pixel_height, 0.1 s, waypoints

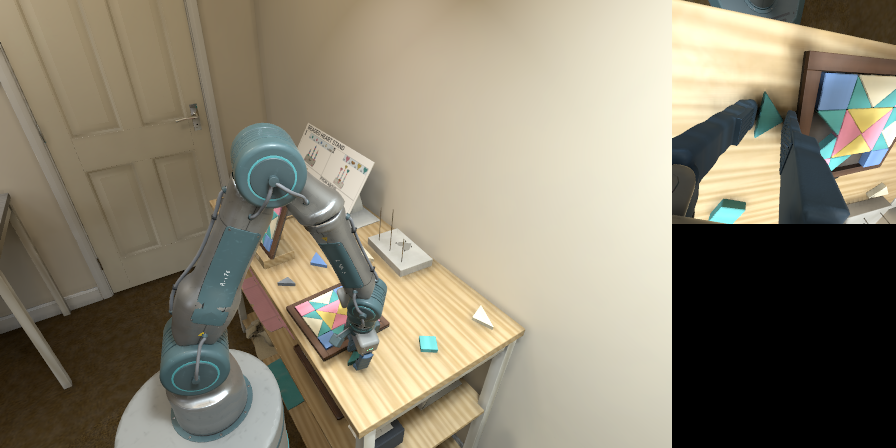R 38 819 652, -9 97 25, -32 -26 91, 35. Base. Camera 840, -1 55 84, 100 1 0

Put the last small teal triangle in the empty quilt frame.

R354348021500500500488 B500499500
